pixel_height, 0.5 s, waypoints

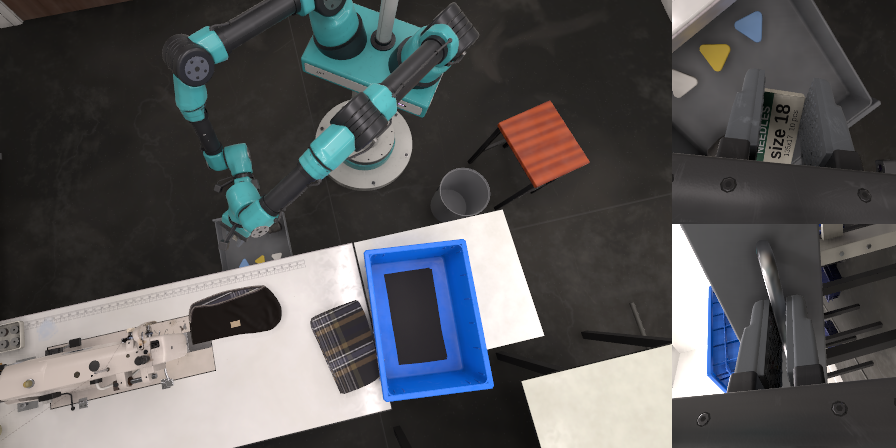R -308 1297 348, 21 21 -95, -5 98 20, 8. L -311 1154 212, -32 86 -40, -84 -6 55, 27. Camera 1323, 0 98 22, 100 0 0

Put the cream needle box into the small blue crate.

R248207024500500500493 L285251260501482510473
